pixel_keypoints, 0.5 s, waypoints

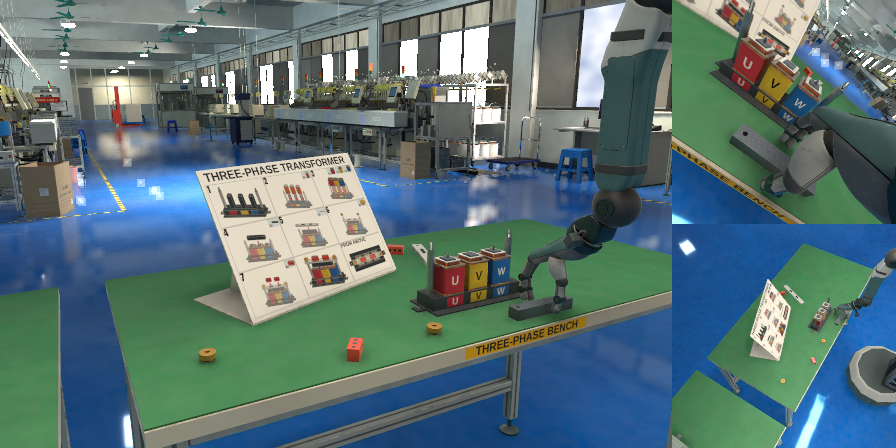R 401 148 1059, -9 98 18, -43 -20 88, 58, tips 15 10 125, 21 84 126, 4 82 126. Base. Camera 416, -1 -97 -23

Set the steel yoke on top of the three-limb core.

R711529503714625509691610496t500507500i500492500m500489500 B500500500
